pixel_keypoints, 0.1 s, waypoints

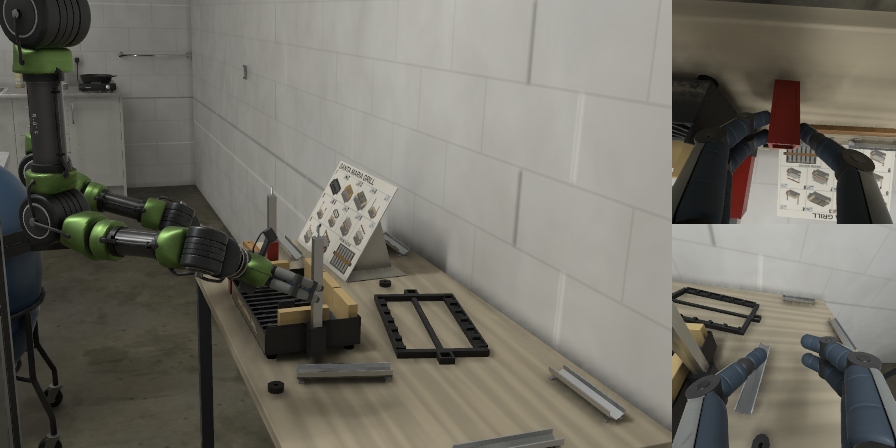R -50 129 1470, 90 36 24, 25 0 -97, 37, tips 0 -28 145, 12 27 146, -12 27 146. L -275 125 2041, 62 68 38, -28 -26 92, 26, tips 0 22 146, 12 -21 147, -12 -21 147. Base. Camera 728, 2 -96 -26

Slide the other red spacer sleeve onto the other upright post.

R415565500470596498476600502t500500500i500500500m500500500 L366523501397565497398570504t500468483i500527488m500528488 B500500500
